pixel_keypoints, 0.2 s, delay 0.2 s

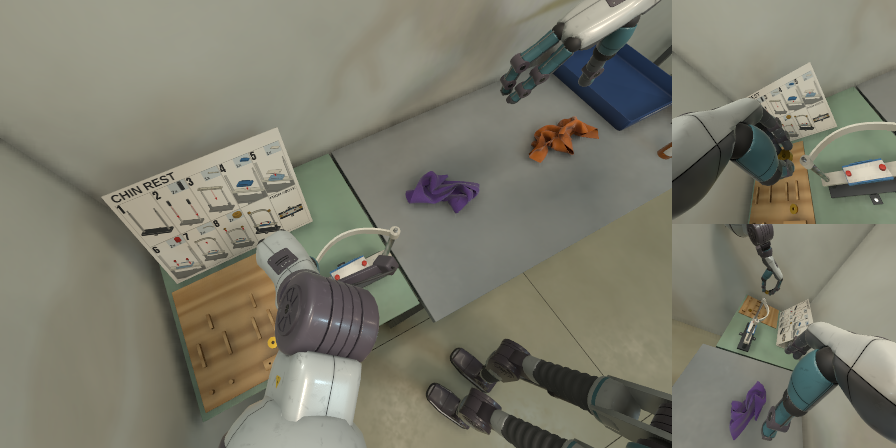R 383 -248 542, 2 41 91, -98 21 -7, 119, tips 21 -14 152, 30 130 154, 6 130 155. L -74 89 553, -1 39 92, 67 69 -28, 17, tips 22 -38 153, 34 -74 154, 9 -77 155. Base. Camera 837, -2 -40 -91

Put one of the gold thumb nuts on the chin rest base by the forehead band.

R765187501748281501676301501t500500500i500500500m500500500 L509495523511540522502527514t502484495i499507498m499509497 B500500500
